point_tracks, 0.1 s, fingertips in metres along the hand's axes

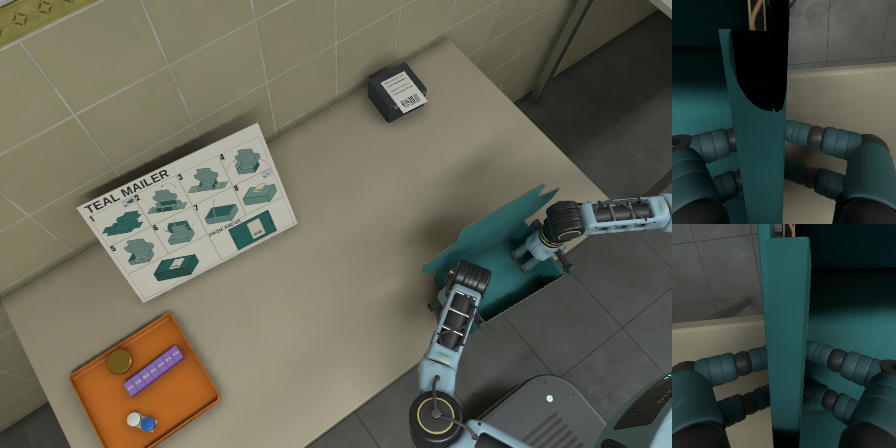R 483 82 1399, 1 40 92, -87 46 -19, 16, tips 19 -10 106, 19 23 113, -19 23 112, -19 -10 106. L 275 200 1364, 1 39 92, -86 47 -20, 4, tips 19 4 107, 19 -16 107, -19 -17 107, -19 4 107. Base. Camera 1331, -1 -40 -92
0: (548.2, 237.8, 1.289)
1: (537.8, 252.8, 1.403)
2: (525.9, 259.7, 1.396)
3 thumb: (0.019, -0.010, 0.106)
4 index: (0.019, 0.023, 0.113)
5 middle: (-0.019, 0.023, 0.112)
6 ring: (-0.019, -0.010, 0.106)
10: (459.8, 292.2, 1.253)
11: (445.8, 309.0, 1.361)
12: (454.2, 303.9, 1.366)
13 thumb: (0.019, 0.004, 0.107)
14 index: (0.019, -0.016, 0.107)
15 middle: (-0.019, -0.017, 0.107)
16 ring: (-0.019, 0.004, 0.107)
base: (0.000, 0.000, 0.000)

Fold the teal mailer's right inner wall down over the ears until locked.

0: (547.7, 238.1, 1.289)
1: (534.6, 254.6, 1.401)
2: (528.1, 258.5, 1.397)
3 thumb: (0.019, -0.003, 0.101)
4 index: (0.019, 0.007, 0.105)
5 middle: (-0.019, 0.007, 0.104)
6 ring: (-0.019, 0.003, 0.095)
10: (459.8, 292.5, 1.256)
11: (446.6, 308.9, 1.364)
12: (453.4, 304.8, 1.368)
13 thumb: (0.019, 0.001, 0.105)
14 index: (0.019, -0.010, 0.104)
15 middle: (-0.019, -0.011, 0.104)
16 ring: (-0.019, -0.001, 0.103)
